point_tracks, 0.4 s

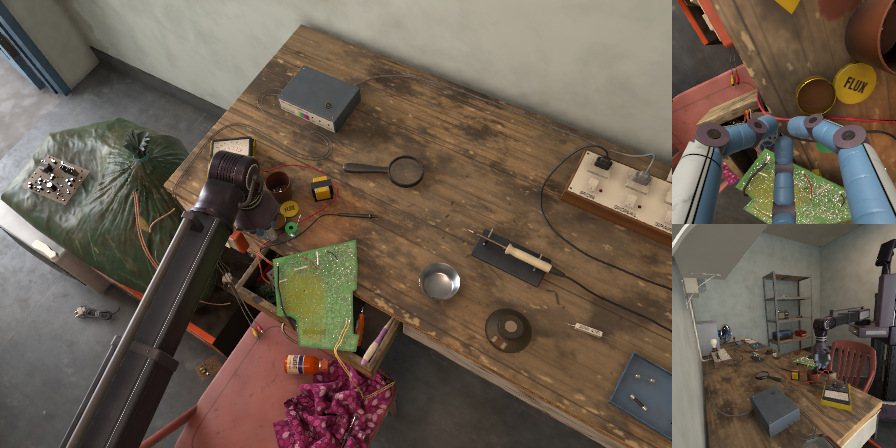R -150 14 1161, 12 42 90, 99 -13 -7, 11, tips 0 -15 146, 11 6 145, -11 6 145. Camera 1059, -10 -46 -88
0: (251.9, 204.5, 1.054)
1: (259.1, 230.5, 1.162)
2: (273.1, 228.7, 1.160)
3: (0.000, -0.015, 0.146)
4: (0.011, 0.006, 0.145)
5: (-0.011, 0.006, 0.145)

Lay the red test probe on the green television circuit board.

0: (253.3, 202.3, 1.056)
1: (258.0, 230.7, 1.162)
2: (274.0, 228.4, 1.161)
3: (0.000, -0.016, 0.146)
4: (0.014, 0.007, 0.146)
5: (-0.013, 0.007, 0.146)
